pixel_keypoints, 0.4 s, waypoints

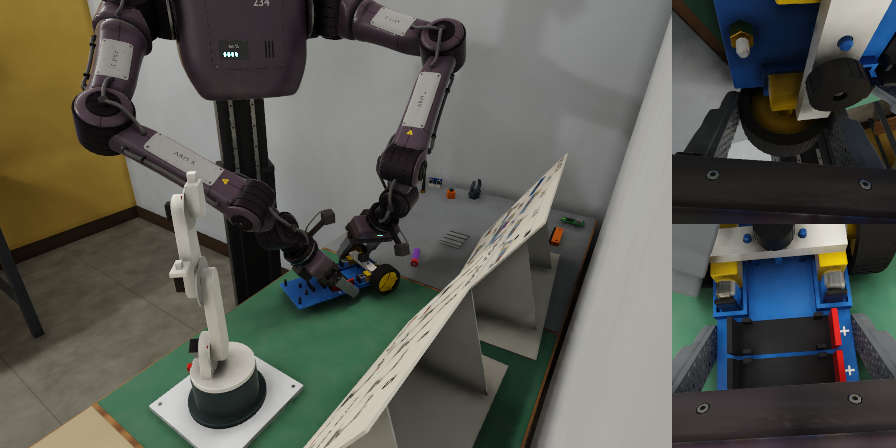R 8 122 912, 58 52 63, 50 39 -78, 99. L 44 67 988, -41 58 71, -85 4 -52, 64. Base. Camera 546, 0 -89 -45

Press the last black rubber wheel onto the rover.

R468541505488560502514593518 L543499493506543495531541491 B500500500
